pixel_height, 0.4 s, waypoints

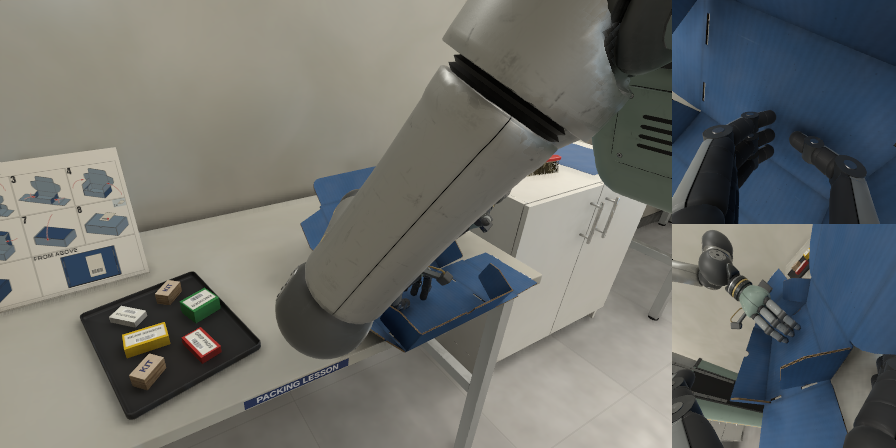R 278 485 825, -65 25 -72, -41 67 61, 126, tips 0 -102 125, 23 101 129, 0 102 129, -23 101 129. L 167 555 692, 23 93 30, -58 38 -72, 16, tips 0 15 142, 23 -18 146, 0 -18 146, -23 -18 146. Base. Camera 577, 1 48 88, 100 -2 0

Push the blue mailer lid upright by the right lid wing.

R452246081518490515500t500500500i500502499m500501499r500501499 L407303006499500500537t500537506i500500501m500500501r500500501 B500500500
